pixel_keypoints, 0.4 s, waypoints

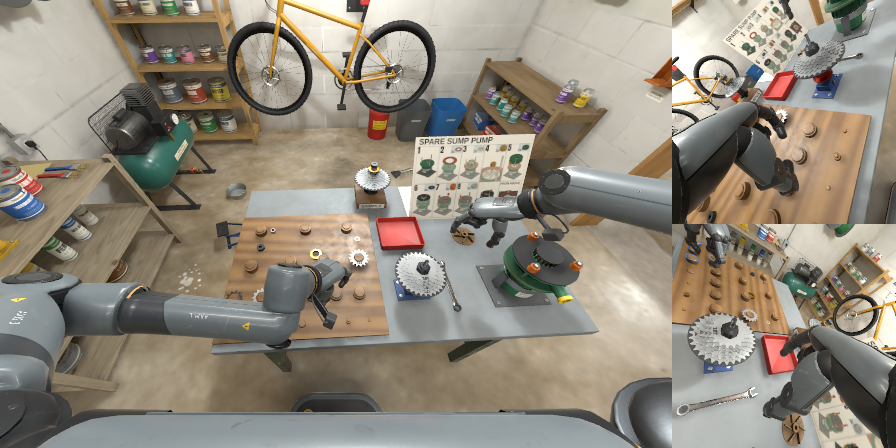R 357 27 625, 1 64 77, -80 -46 39, 50, tips 16 1 124, 28 91 125, 6 44 75, -13 40 66. L -8 172 610, 2 65 76, -57 63 -52, 20, tips 17 -21 109, 26 -71 111, 6 -44 71, -13 -40 63. Base. Head 0 50. Camera 707, 0 -64 -77

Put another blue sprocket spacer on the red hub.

R658465500647523503622506498t500501500i500500500m500500500r500500500 L434607537438647528449621540t500508499i501492499m500500504r500500504 B500500500 E500500
